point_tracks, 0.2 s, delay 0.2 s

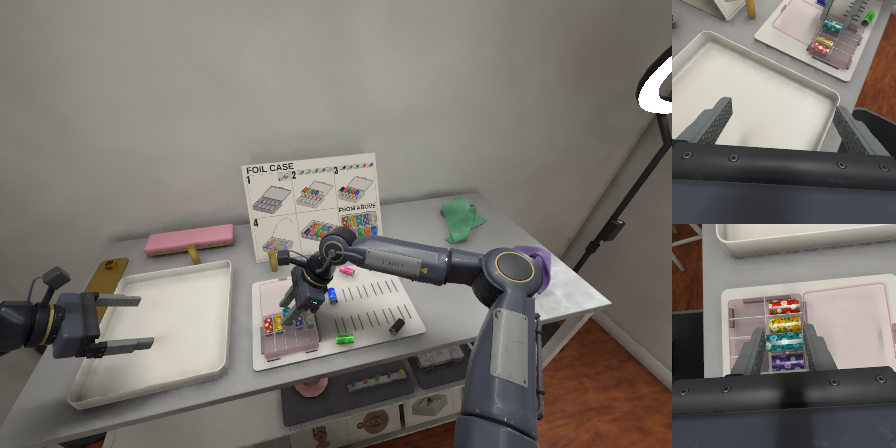R -118 208 687, -56 73 39, -23 -59 77, 40. L -389 192 571, 60 22 77, 62 48 -62, 110. Base. Camera 1416, 0 -79 -61
0: (311.8, 277.2, 0.640)
1: (286.5, 321.4, 0.663)
2: (283.9, 300.5, 0.710)
10: (56.0, 322.8, 0.479)
11: (144.6, 344.4, 0.531)
12: (131.6, 298.9, 0.612)
base: (0.000, 0.000, 0.000)

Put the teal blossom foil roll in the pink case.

0: (312.2, 278.3, 0.642)
1: (286.7, 321.5, 0.667)
2: (284.3, 301.9, 0.711)
10: (56.0, 322.8, 0.479)
11: (144.6, 344.4, 0.531)
12: (131.6, 298.9, 0.611)
